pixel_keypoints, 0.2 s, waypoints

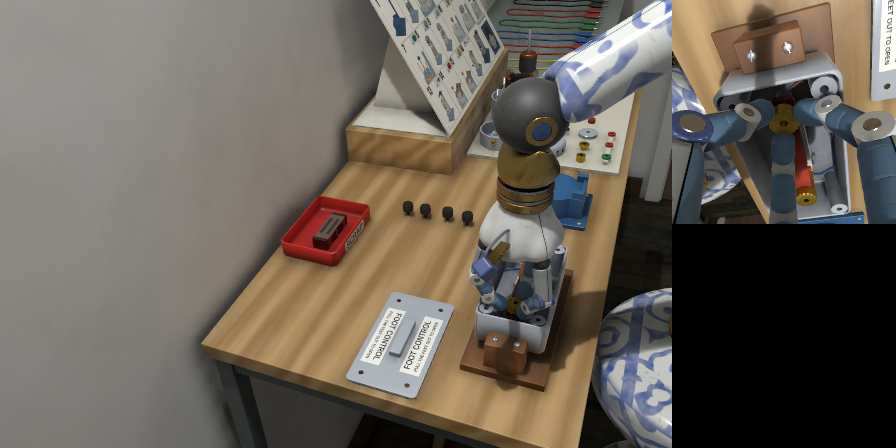R 221 94 784, 10 80 59, -37 -51 77, 17, tips 0 -16 146, 14 8 146, -15 8 146. Base. Camera 638, -10 -80 -59

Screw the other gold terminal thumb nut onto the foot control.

R685495500678621507676603493t500509496i490495495m510492494 B500500500
